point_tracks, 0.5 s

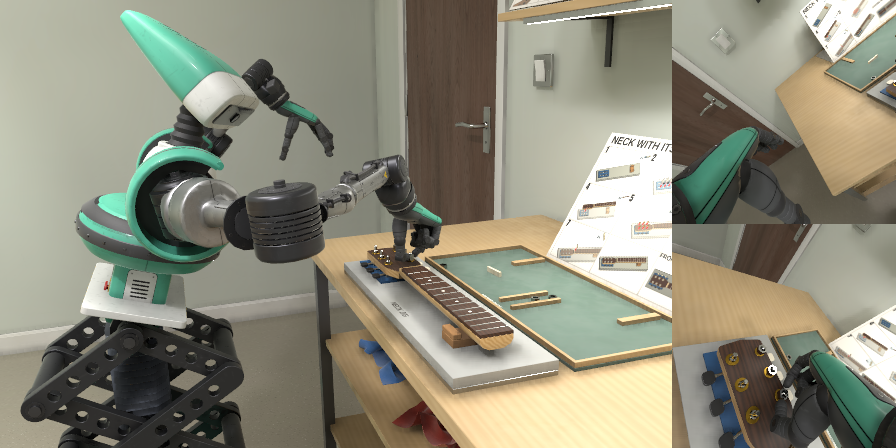R 151 72 1234, 4 97 25, 64 -22 73, 10, tips 18 29 107, 18 63 108, 7 44 65, -10 43 57, -21 41 52. L -73 -173 1542, 5 97 25, -96 11 -24, 96, tips 15 12 123, 21 -106 124, 4 -106 125, -13 -107 122, -28 -104 102. Base. Camera 432, -5 -97 -25
0: (410.4, 200.1, 1.205)
1: (407.0, 261.3, 1.224)
2: (415.3, 257.5, 1.245)
3: (0.018, 0.029, 0.107)
4: (0.018, 0.063, 0.108)
5: (0.007, 0.044, 0.065)
6: (-0.010, 0.043, 0.057)
7: (-0.021, 0.041, 0.052)
10: (302.6, 103.6, 1.512)
11: (282.3, 154.8, 1.528)
12: (328.2, 151.0, 1.556)
13: (0.015, 0.012, 0.123)
14: (0.021, -0.106, 0.124)
15: (0.004, -0.106, 0.125)
16: (-0.013, -0.107, 0.122)
17: (-0.028, -0.104, 0.102)
base: (0.000, 0.000, 0.000)

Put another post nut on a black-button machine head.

0: (410.4, 190.9, 1.201)
1: (407.6, 252.5, 1.220)
2: (415.7, 248.7, 1.242)
3: (0.018, 0.030, 0.106)
4: (0.018, 0.064, 0.108)
5: (0.007, 0.044, 0.074)
6: (-0.010, 0.041, 0.064)
7: (-0.021, 0.038, 0.058)
10: (302.6, 103.5, 1.512)
11: (282.3, 154.7, 1.528)
12: (328.2, 150.9, 1.556)
